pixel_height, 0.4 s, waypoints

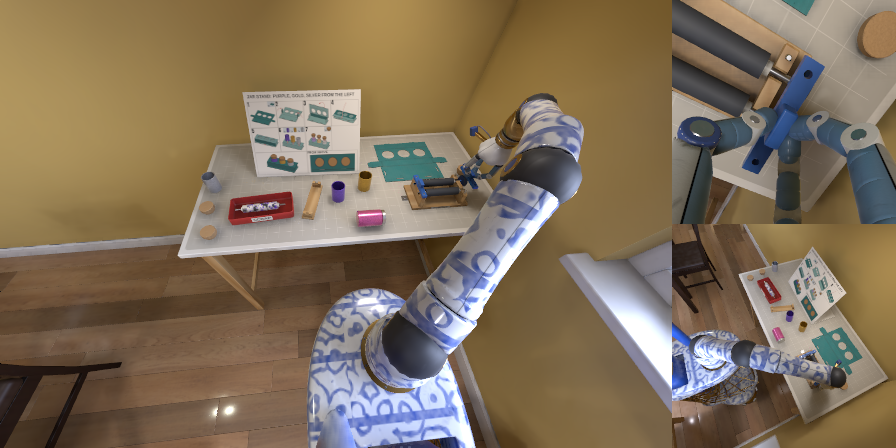R 471 531 589, -6 98 20, 99 4 10, 6, tips 0 -14 145, 5 8 143, -5 8 142. Base. Camera 643, 0 82 58, 100 0 0

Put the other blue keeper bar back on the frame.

R468175098500500501521t500530479i474479474m525479475 B500500500
